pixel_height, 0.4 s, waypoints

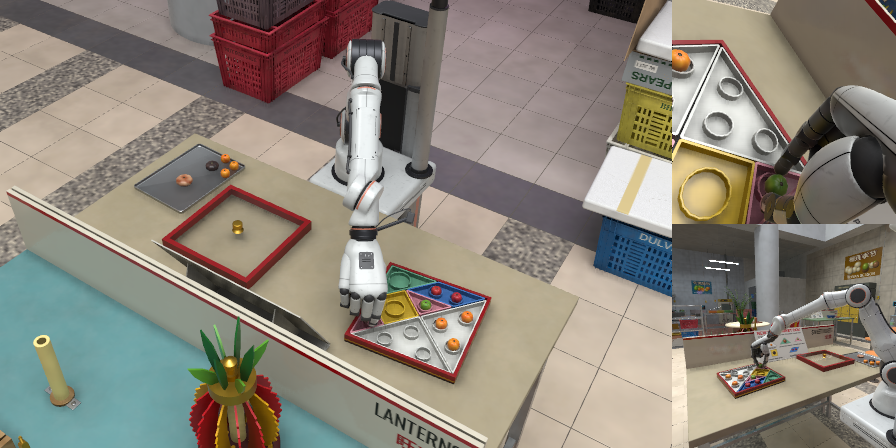R 114 1302 1163, 0 100 0, 4 0 -100, 13, tips 21 40 176, 22 86 178, 9 62 99, -14 58 88, -31 57 80. Base. Camera 1348, 2 66 75, 100 -2 0

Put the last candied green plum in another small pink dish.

R368303075500500500516t500489500i499515500m500500503r500500502l500500502 B500500500
